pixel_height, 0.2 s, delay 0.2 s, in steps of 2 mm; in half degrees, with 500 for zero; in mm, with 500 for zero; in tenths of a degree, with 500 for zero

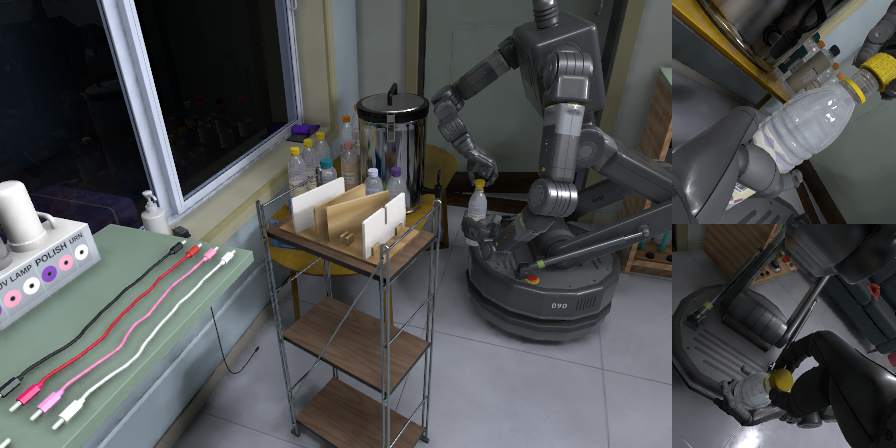R 440 717 1446, 0 100 0, 99 0 -11, 23, tips 16 28 124, 24 66 125, 7 67 125, -10 43 56, -22 42 51. L 458 859 1479, 47 1 88, 88 1 -47, 25, tips 17 -20 125, 23 -73 127, 6 -48 117, -12 -53 118, -28 -90 109. Base. Camera 1278, -3 51 86, 100 6 0

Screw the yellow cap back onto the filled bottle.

R478182278500500500485t500519494i499494499m499489496r500499500l500500500 L478213210499500500485t499493500i500502500m499504497r500503499l500500500
